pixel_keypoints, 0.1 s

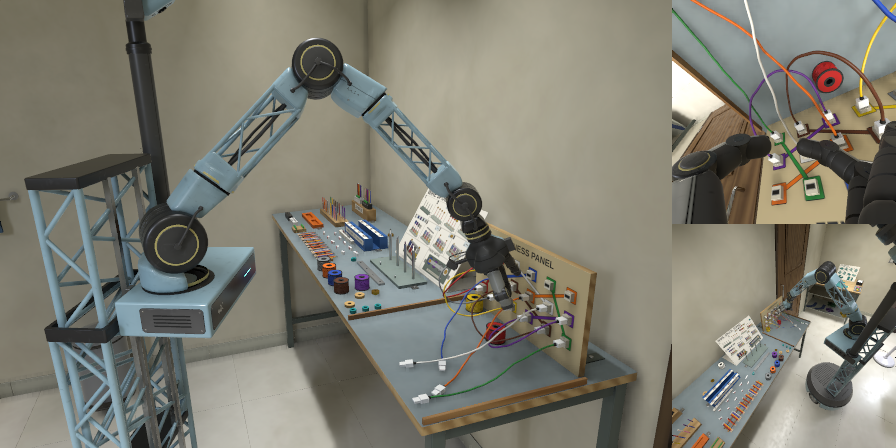R 430 188 1224, 45 87 17, 28 -32 90, 30, tips 0 -27 158, 30 125 157, 0 25 160, -30 123 159. Base. Camera 719, -4 -96 -29

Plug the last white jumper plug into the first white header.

R643547508660619500664606496t500500500i500500500m500500500r500501499 B500500500
